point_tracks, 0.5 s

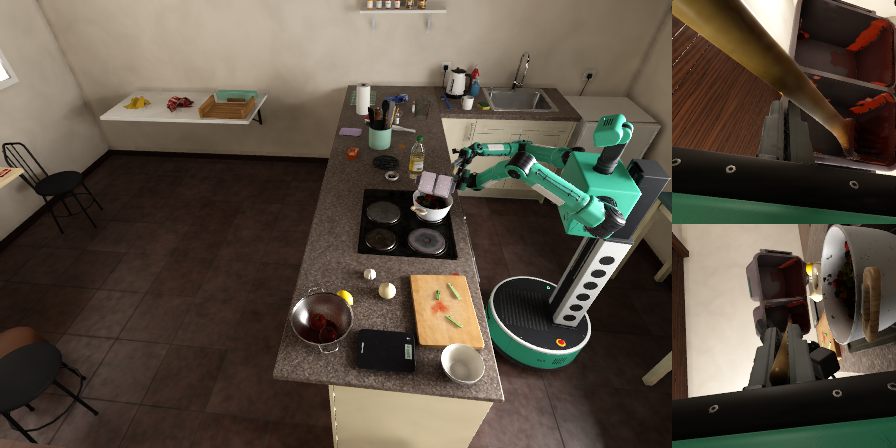R 649 -322 2003, -72 50 -47, 3 71 71, 8. L 569 -243 1861, -90 -10 -43, -21 96 20, 2. Base. Camera 1305, -3 -76 -65
0: (465.1, 155.4, 2.059)
1: (453.4, 162.3, 1.993)
2: (452.4, 166.6, 2.013)
10: (464.0, 179.0, 1.912)
11: (445.8, 177.5, 1.863)
12: (447.0, 173.2, 1.858)
base: (0.000, 0.000, 0.000)

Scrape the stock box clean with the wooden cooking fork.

0: (467.5, 147.4, 2.037)
1: (455.2, 158.4, 1.988)
2: (454.6, 161.0, 2.005)
10: (464.3, 178.6, 1.913)
11: (446.1, 176.9, 1.865)
12: (447.2, 173.0, 1.861)
